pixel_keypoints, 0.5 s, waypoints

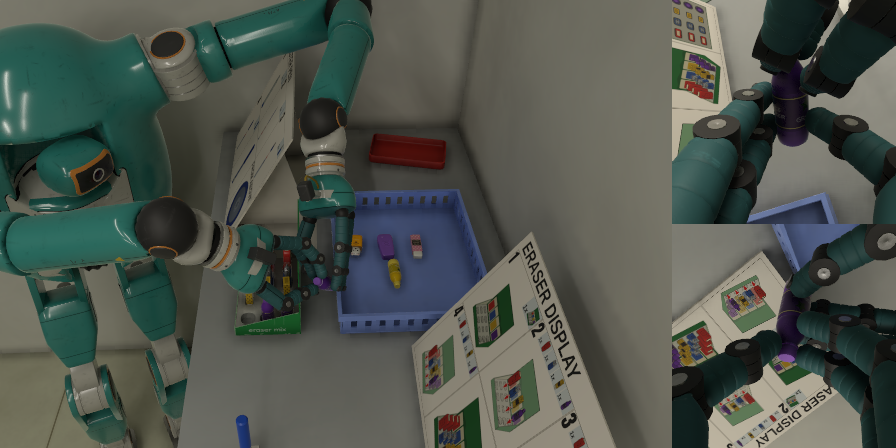R -35 82 896, 71 33 62, 20 -94 28, 8, tips 0 -10 144, 12 16 146, -12 14 146. L -8 75 933, 5 99 -13, -89 10 44, 16, tips 0 22 144, 12 -14 156, -12 -10 156. Base. Camera 862, 2 -76 -65

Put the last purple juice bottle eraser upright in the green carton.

R408546500474594501476574499t500506497i500500500m500493497 L490455500480575502507573498t500512501i500499500m500500500 B500500500
